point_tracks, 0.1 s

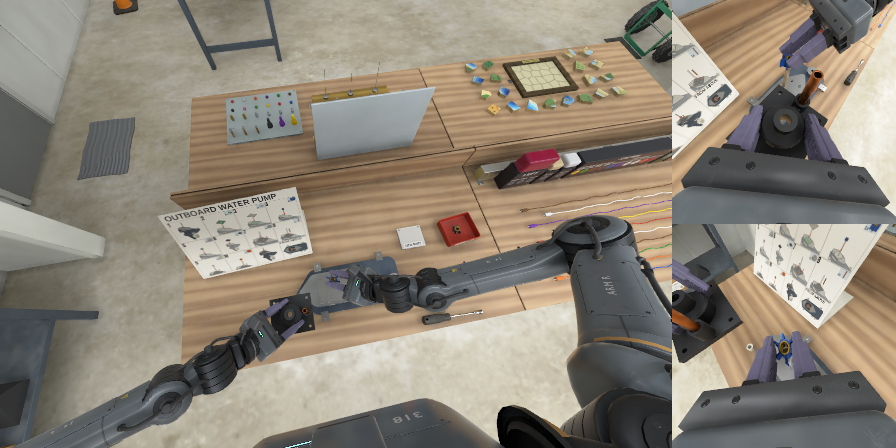R -8 161 710, -72 0 69, 33 -88 34, 25. L -121 242 651, 58 -23 78, 65 71 -27, 59. Base. Head -12 69. Camera 966, 0 -36 -93
0: (365.6, 285.6, 0.627)
1: (329.7, 285.5, 0.702)
2: (334.7, 270.9, 0.718)
10: (251.6, 340.6, 0.557)
11: (298.6, 325.5, 0.640)
12: (281.0, 301.6, 0.662)
base: (0.000, 0.000, 0.000)
head: (-0.202, 1.200)

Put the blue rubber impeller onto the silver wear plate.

0: (365.6, 286.1, 0.637)
1: (331.0, 284.3, 0.714)
2: (334.8, 273.1, 0.726)
10: (251.6, 340.6, 0.557)
11: (297.4, 323.9, 0.641)
12: (282.0, 303.0, 0.660)
